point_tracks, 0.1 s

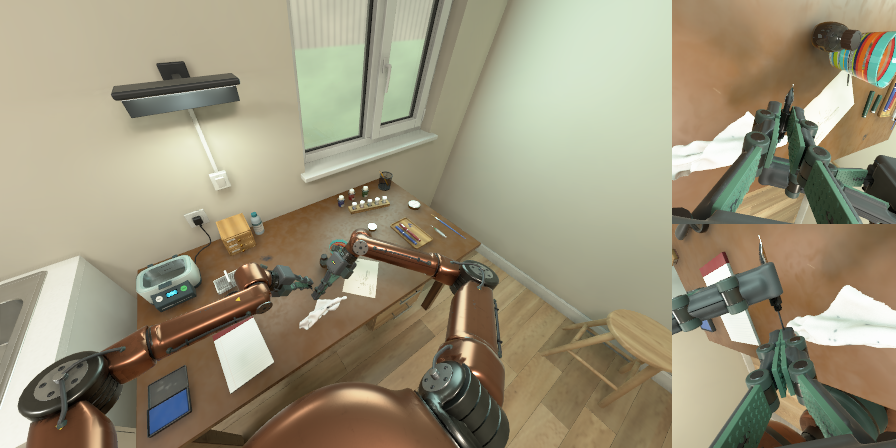R -71 262 835, -60 78 20, 58 25 77, 0. L -113 230 866, 51 27 82, 65 -74 -16, 10. Camera 1626, 0 -71 -70
0: (335.2, 269.7, 0.811)
1: (314.2, 293.3, 0.827)
2: (317.7, 293.4, 0.843)
10: (284.3, 280.8, 0.768)
11: (308.2, 279.8, 0.864)
12: (303.3, 285.2, 0.869)

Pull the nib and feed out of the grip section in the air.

0: (334.8, 268.3, 0.813)
1: (313.5, 291.5, 0.830)
2: (316.9, 291.5, 0.846)
10: (285.7, 282.1, 0.766)
11: (309.0, 282.3, 0.862)
12: (305.7, 285.9, 0.865)
